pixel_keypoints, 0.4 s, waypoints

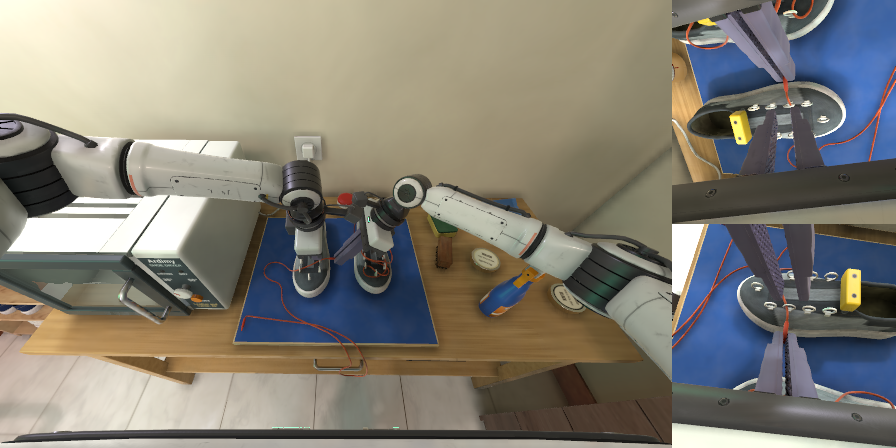R 11 89 612, -54 59 60, -2 -72 70, 5. L -47 66 582, 2 47 88, 2 88 -48, 18. Base. Head 0 49. Camera 608, 0 -66 -75

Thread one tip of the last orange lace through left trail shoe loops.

R519492447500543472500534464 L470507513484547512483529505 B500500500 E500500
